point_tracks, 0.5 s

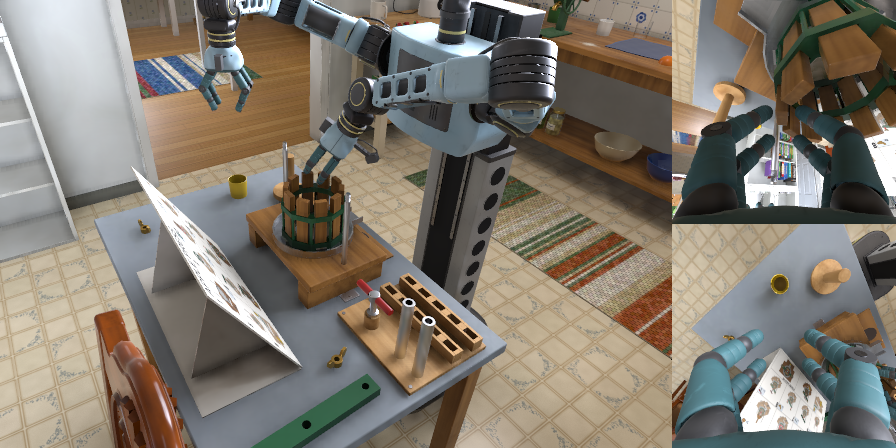R -256 -288 1131, -4 81 58, 100 6 -1, 42, tips 19 -29 131, 19 29 131, -19 29 131, -19 -29 131. L -41 -121 1075, -49 58 65, -35 55 -76, 22, tips 19 19 131, 19 -19 131, -19 -18 131, -19 18 131. Base. Camera 734, 4 -81 -59
0: (222.0, 49.6, 1.061)
1: (214.1, 100.8, 1.131)
2: (240.0, 102.2, 1.130)
3: (0.019, -0.029, 0.131)
4: (0.019, 0.029, 0.131)
5: (-0.019, 0.029, 0.131)
6: (-0.019, -0.029, 0.131)
10: (343.7, 131.7, 0.997)
11: (313.2, 173.6, 1.059)
12: (320.4, 164.8, 1.091)
13: (0.019, 0.019, 0.131)
14: (0.019, -0.019, 0.131)
15: (-0.019, -0.018, 0.131)
16: (-0.019, 0.018, 0.131)
base: (0.000, 0.000, 0.000)

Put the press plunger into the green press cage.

0: (254.8, 72.4, 1.158)
1: (252.4, 124.3, 1.189)
2: (274.5, 119.4, 1.217)
10: (358.2, 115.2, 0.921)
11: (330.7, 165.9, 0.983)
12: (337.8, 156.9, 1.015)
15: (-0.019, -0.019, 0.131)
16: (-0.019, 0.018, 0.130)
